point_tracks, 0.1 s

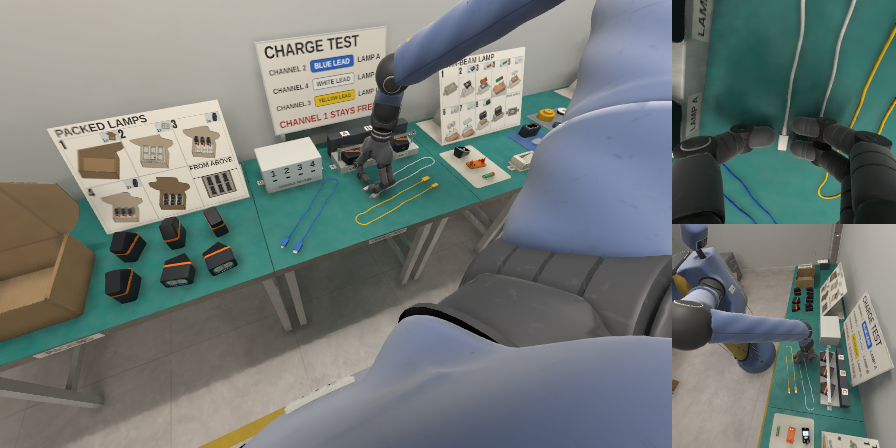R 117 -133 901, -8 70 71, 65 57 -50, 17, tips 0 -21 157, 15 18 159, -15 18 159. Base. Camera 618, 0 -64 -77
0: (375.6, 153.7, 0.816)
1: (365.1, 181.9, 0.910)
2: (372.8, 187.3, 0.891)
3: (0.000, -0.021, 0.157)
4: (0.015, 0.018, 0.159)
5: (-0.015, 0.018, 0.159)
base: (0.000, 0.000, 0.000)

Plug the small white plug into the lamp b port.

0: (375.5, 155.1, 0.819)
1: (365.0, 183.0, 0.913)
2: (372.6, 188.4, 0.895)
3: (0.000, -0.021, 0.158)
4: (0.015, 0.019, 0.160)
5: (-0.015, 0.019, 0.160)
